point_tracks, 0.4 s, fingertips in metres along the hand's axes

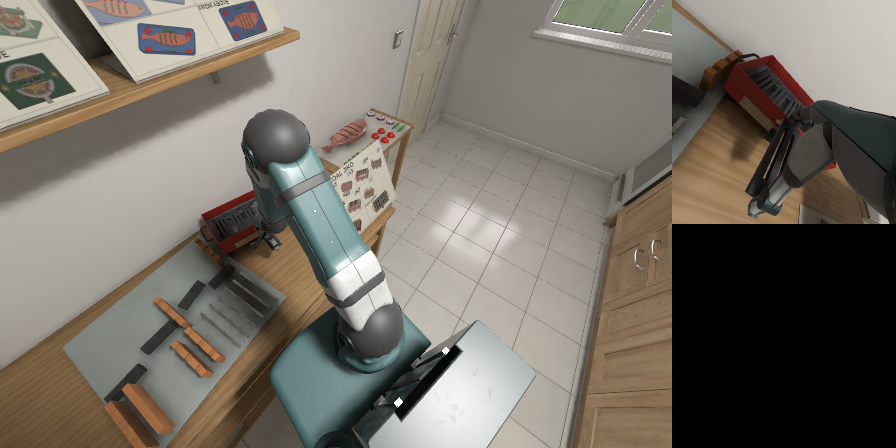R -257 44 920, 0 57 82, -64 -63 44, 96, tips 15 -23 117, 21 113 120, 4 114 121. Base. Head -38 53. Camera 896, 0 -60 -80
0: (257.4, 215.8, 0.821)
1: (274.2, 245.3, 0.894)
2: (258.0, 225.0, 0.945)
3 thumb: (0.015, -0.023, 0.117)
4 index: (0.021, 0.113, 0.120)
5 middle: (0.004, 0.114, 0.121)
base: (0.000, 0.000, 0.000)
head: (-0.664, 0.925)

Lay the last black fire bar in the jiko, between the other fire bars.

0: (251.9, 192.0, 0.884)
1: (268.2, 221.1, 0.958)
2: (253.9, 202.8, 1.009)
3 thumb: (0.014, -0.014, 0.120)
4 index: (0.020, 0.099, 0.124)
5 middle: (0.004, 0.105, 0.123)
